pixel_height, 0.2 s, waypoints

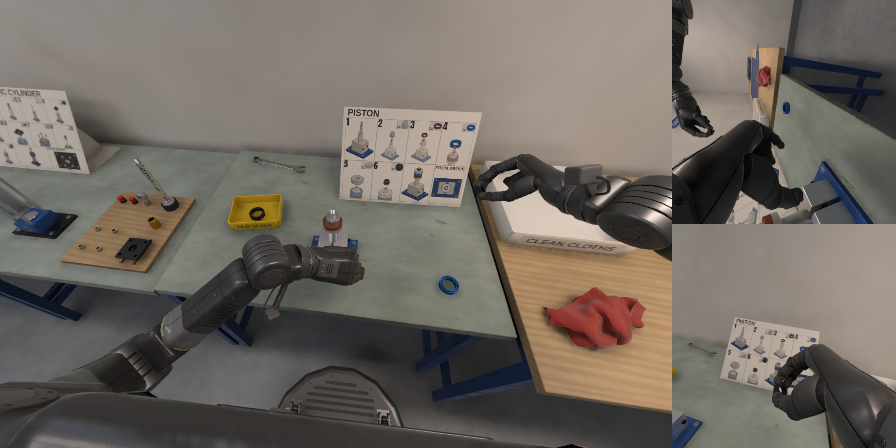R 299 349 369, -49 80 35, 19 -29 94, 10, tips 16 34 124, 24 57 125, 6 61 125, -10 43 56, -22 42 51. L 18 518 291, 20 75 63, -95 0 31, 43, tips 15 -7 125, 15 -87 126, 6 -44 74, -10 -40 66, -21 -40 59. Base. Head 6 50. Camera 640, 0 78 63, 100 0 0

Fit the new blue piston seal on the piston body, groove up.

R483188291500500500490t501515495i499495499m500490495r500500500l500500500 L367267109500508500499t500500500i500500500m500500500r500500500l500500500 B500500500
